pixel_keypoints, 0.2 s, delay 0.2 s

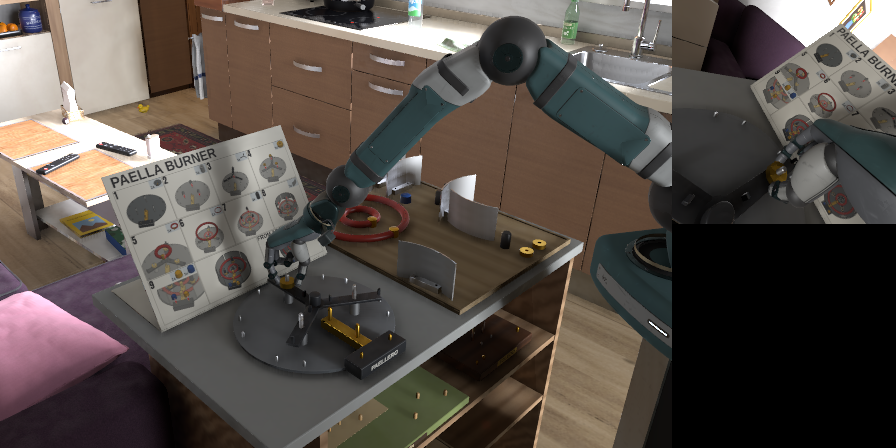R -93 106 1284, -1 89 46, -94 -16 29, 12, tips 10 29 124, 20 66 125, 7 44 70. Base. Camera 751, 1 -89 -46

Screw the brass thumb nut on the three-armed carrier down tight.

R449498500461582499442577501t494497500i506503500m500500499 B500500500
